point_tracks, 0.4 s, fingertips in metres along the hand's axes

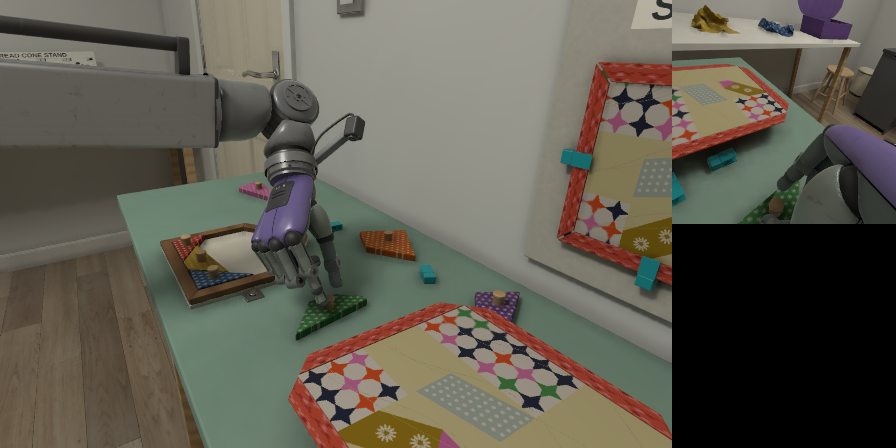R -11 73 488, 42 88 22, -40 40 -82, 10, tips 15 27 122, 15 68 123, 7 36 86, -9 32 78, -18 32 70. Base. Camera 299, 0 -92 -40
0: (279.0, 193.1, 0.462)
1: (330.9, 278.8, 0.501)
2: (320.0, 292.2, 0.476)
3 thumb: (0.015, 0.027, 0.122)
4 index: (0.015, 0.068, 0.123)
5 middle: (0.007, 0.036, 0.086)
6 ring: (-0.009, 0.032, 0.078)
7 little: (-0.018, 0.032, 0.070)
base: (0.000, 0.000, 0.000)

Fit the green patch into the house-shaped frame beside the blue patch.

0: (279.4, 201.4, 0.467)
1: (329.2, 287.8, 0.501)
2: (321.8, 297.2, 0.484)
3 thumb: (0.015, 0.033, 0.121)
4 index: (0.015, 0.062, 0.122)
5 middle: (0.006, 0.036, 0.086)
6 ring: (-0.009, 0.031, 0.077)
